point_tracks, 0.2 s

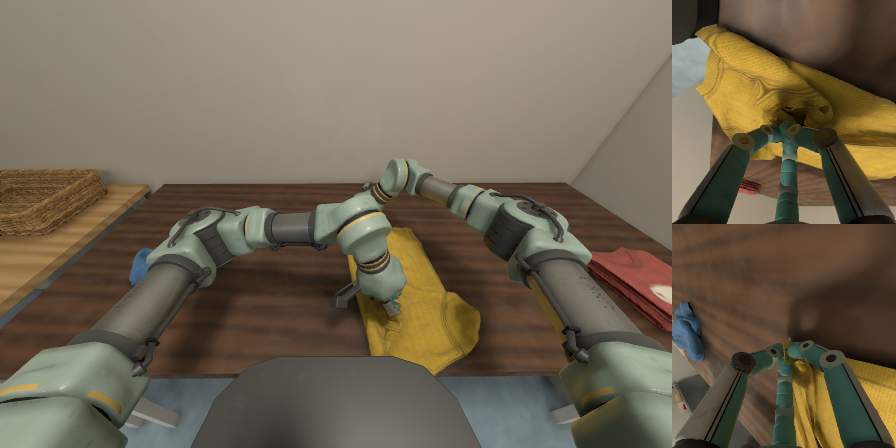R 26 9 707, -60 56 56, 69 72 2, 3, tips 0 -6 148, 9 7 146, -8 7 148. L 118 171 481, 35 71 61, -81 -9 58, 0, tips 0 3 145, -2 -8 145, -9 3 142. Base. Head 0 40. Camera 1299, 0 -76 -65
0: (369.5, 202.3, 0.640)
1: (340.8, 223.1, 0.707)
2: (345.7, 228.3, 0.707)
3: (0.000, -0.006, 0.148)
4: (0.009, 0.007, 0.146)
5: (-0.008, 0.007, 0.148)
10: (376.6, 269.9, 0.408)
11: (385.5, 301.3, 0.487)
12: (394.4, 304.1, 0.475)
13: (0.000, 0.003, 0.145)
14: (-0.002, -0.008, 0.145)
15: (-0.009, 0.003, 0.142)
base: (0.000, 0.000, 0.000)
head: (0.000, 0.699)

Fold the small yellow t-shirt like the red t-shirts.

0: (365.9, 201.3, 0.637)
1: (333.5, 218.1, 0.706)
2: (348.5, 232.9, 0.706)
3: (0.000, 0.028, 0.121)
4: (-0.028, -0.016, 0.111)
5: (0.030, -0.018, 0.109)
10: (370.3, 266.6, 0.399)
11: (370.0, 296.5, 0.490)
12: (397.8, 305.5, 0.455)
13: (0.000, -0.027, 0.122)
14: (-0.031, 0.018, 0.110)
15: (0.022, 0.013, 0.116)
